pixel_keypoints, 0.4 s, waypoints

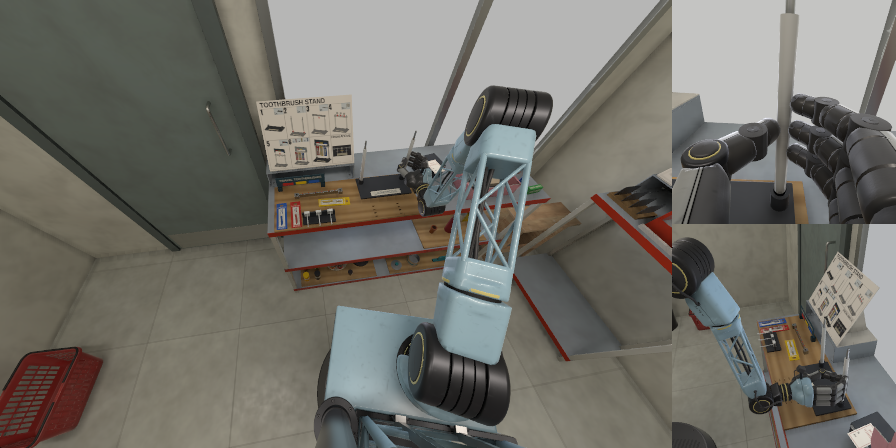R 343 -298 1059, -14 -81 57, 99 -12 8, 7, tips 0 -16 175, 30 15 177, 0 15 178, -30 14 177. Base. Camera 844, 0 -57 -82

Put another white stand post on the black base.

R580432503569406504572405503t500521490i500490496m500487495r500490496 B500500500
